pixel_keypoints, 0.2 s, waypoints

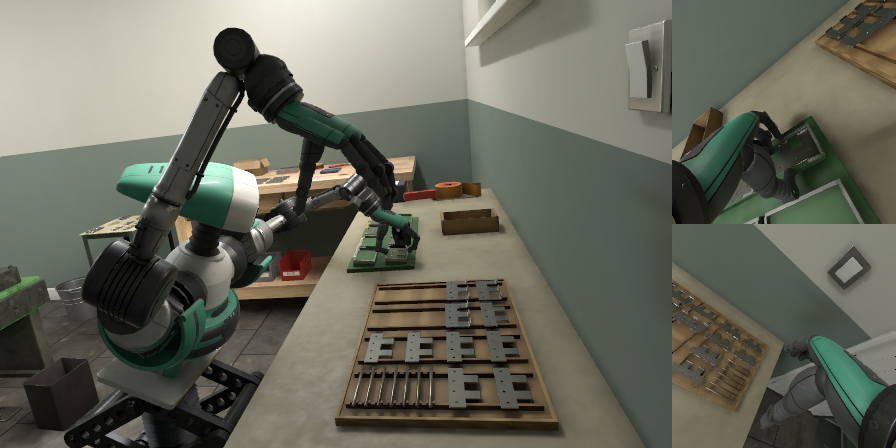R 8 -30 638, 12 96 25, 97 -6 -22, 96, tips 15 -12 123, 21 106 124, 4 106 125, -13 107 122, -28 104 102. L 170 82 1334, 13 97 21, -98 9 20, 33, tips 16 -14 109, 16 -80 110, 6 -44 70, -10 -42 61, -22 -41 55. Base. Camera 1304, -13 -96 -25

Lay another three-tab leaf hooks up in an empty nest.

R495325500 L556477499549541500571539498t500501500i500500500m500500502r500499501l500500502
